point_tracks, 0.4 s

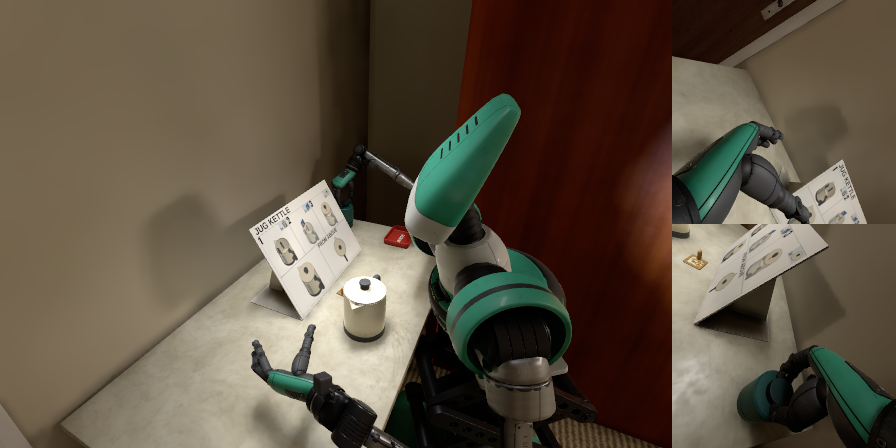R 32 -90 1456, 3 89 46, -83 28 -48, 33, tips 14 20 124, 24 68 125, 6 68 125, -10 40 64, -21 39 58. L -106 233 704, -16 -57 81, 95 -31 -3, 96, tips 15 12 123, 21 -106 124, 4 -106 125, -13 -107 122, -28 -104 102. Base. Camera 705, -2 -89 -46
0: (341.9, 174.4, 1.400)
1: (347.8, 200.0, 1.468)
2: (337.4, 203.2, 1.443)
3: (0.014, 0.020, 0.124)
4: (0.024, 0.068, 0.125)
5: (0.006, 0.068, 0.125)
6: (-0.010, 0.040, 0.064)
7: (-0.021, 0.039, 0.058)
10: (285.9, 394.7, 0.607)
11: (310.2, 329.1, 0.703)
12: (256.2, 346.2, 0.706)
13: (0.015, 0.012, 0.123)
14: (0.021, -0.106, 0.124)
15: (0.004, -0.106, 0.125)
16: (-0.013, -0.107, 0.122)
17: (-0.028, -0.104, 0.102)
base: (0.000, 0.000, 0.000)

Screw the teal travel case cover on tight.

0: (342.5, 175.0, 1.405)
1: (347.4, 202.4, 1.455)
2: (338.9, 201.7, 1.465)
3: (0.017, 0.048, 0.116)
4: (0.022, 0.052, 0.121)
5: (0.005, 0.053, 0.120)
6: (-0.010, 0.040, 0.061)
7: (-0.020, 0.040, 0.055)
10: (285.5, 394.7, 0.608)
11: (309.8, 329.1, 0.703)
12: (255.9, 346.3, 0.706)
